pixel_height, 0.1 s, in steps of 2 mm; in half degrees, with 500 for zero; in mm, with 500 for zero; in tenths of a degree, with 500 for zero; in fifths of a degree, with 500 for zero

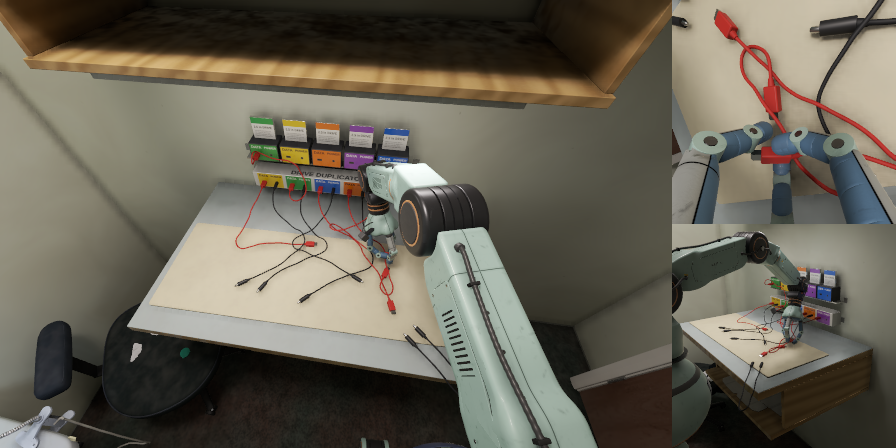R 150 702 463, 19 88 -43, -35 47 81, 15, tips 0 -21 147, 2 -4 135, -19 8 148. Base. Head 8 50. Camera 1554, 0 77 64, 100 0 0

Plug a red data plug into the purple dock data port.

R387253433500500500486t500500500i489502494m511490494 B500500500
